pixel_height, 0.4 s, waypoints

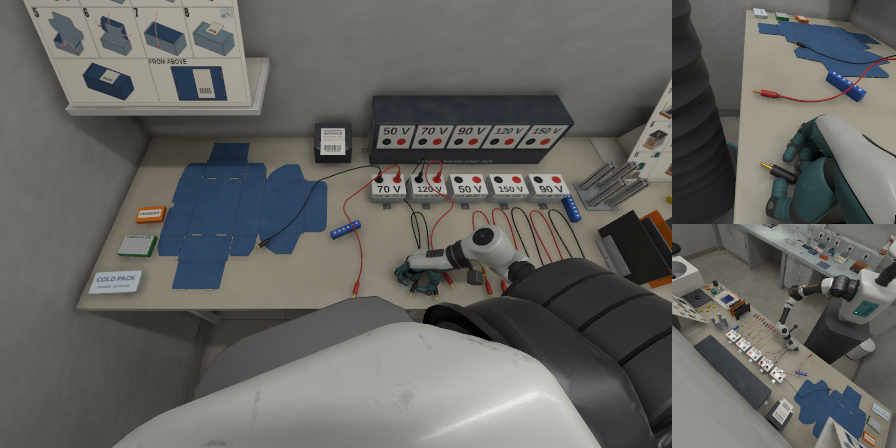R 192 717 216, -22 89 -41, -89 -1 45, 12, tips 17 26 107, 18 62 108, 7 44 74, -10 40 65, -21 39 59. Base. Head -20 60. Camera 714, 0 87 49, 100 0 0

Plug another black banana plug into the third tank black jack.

R411288000499500500490t500506500i500492500m500500500r500500501l500500500 B500500500 E501499
